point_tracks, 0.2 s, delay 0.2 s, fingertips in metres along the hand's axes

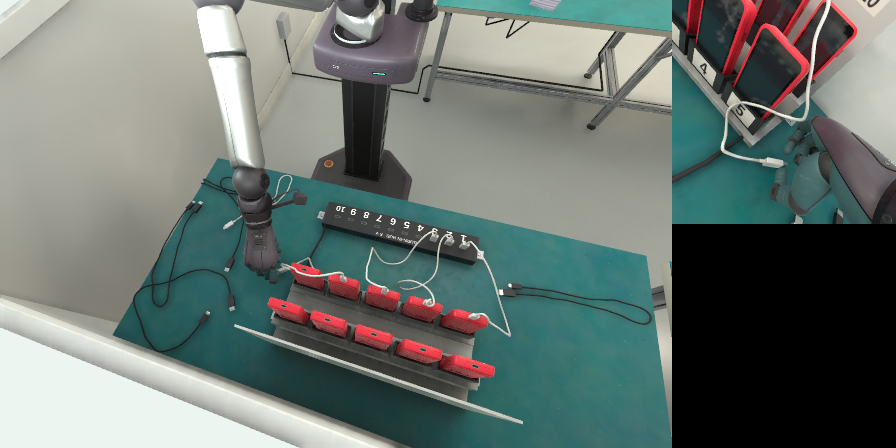R -148 112 775, 8 53 84, 3 84 -53, 10, tips 18 29 106, 18 64 108, 6 44 75, -10 40 66, -21 39 60. Base. Camera 754, -6 -45 -89
0: (263.2, 245.1, 0.674)
1: (276.8, 262.0, 0.783)
2: (276.0, 273.0, 0.767)
3 thumb: (0.018, 0.029, 0.106)
4 index: (0.018, 0.064, 0.108)
5 middle: (0.006, 0.044, 0.075)
6 ring: (-0.010, 0.040, 0.066)
7 little: (-0.021, 0.039, 0.060)
base: (0.000, 0.000, 0.000)

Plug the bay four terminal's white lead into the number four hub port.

0: (267.8, 250.5, 0.693)
1: (280.5, 266.1, 0.802)
2: (279.8, 277.0, 0.786)
4 index: (0.018, 0.065, 0.108)
7 little: (-0.021, 0.039, 0.059)
